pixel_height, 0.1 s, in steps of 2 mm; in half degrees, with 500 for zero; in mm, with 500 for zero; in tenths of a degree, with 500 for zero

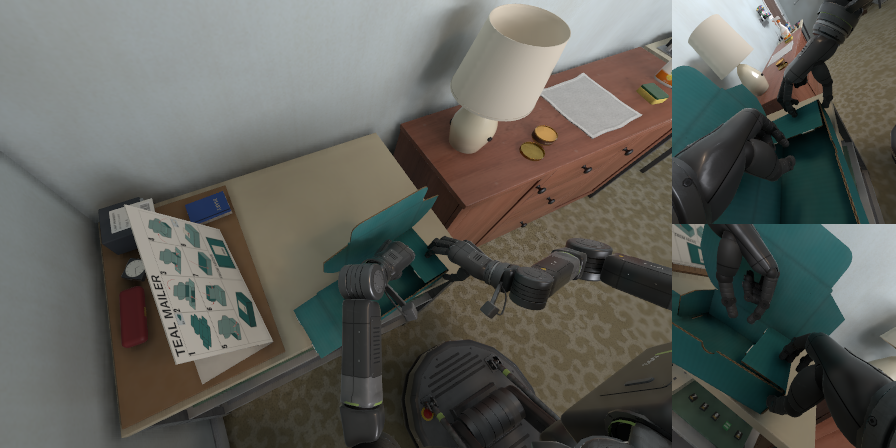R 300 752 311, -30 93 22, -57 -36 73, 60, tips 15 8 123, 24 81 125, 8 84 123, -12 72 114, -21 40 54. L 184 722 284, 18 97 14, -66 23 -72, 6, tips 15 -31 124, 16 -62 125, 6 -43 73, -10 -40 65, -22 -40 58. Base. Camera 1629, 3 87 50, 100 -4 0

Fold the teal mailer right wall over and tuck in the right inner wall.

R436264435498500498484t500504502i499499500m500499500r500504503l501500501 L410262454503509493501t500500500i500500500m500500501r500500500l500500501 B500500500
